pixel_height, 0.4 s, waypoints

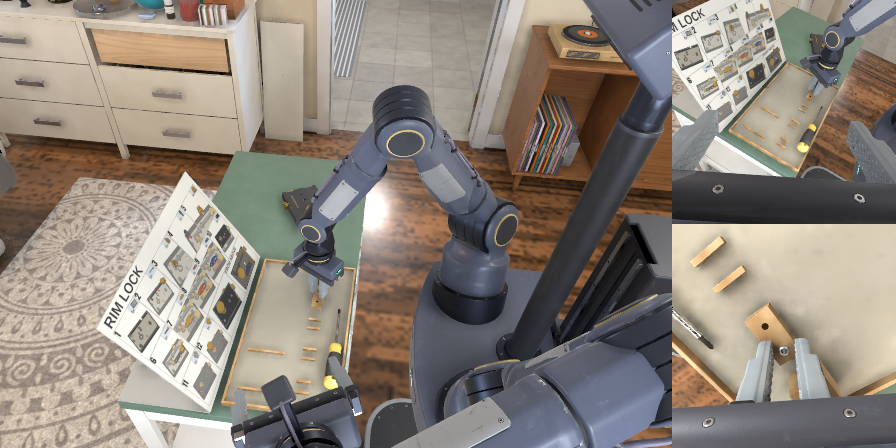R -19 917 728, 0 100 0, -80 0 60, 18. L -44 557 294, -22 50 84, 94 -11 32, 110. Base. Camera 948, 2 69 72, 100 -3 0

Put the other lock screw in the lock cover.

R317289031500500500482 L288383391500500500500 B500500500
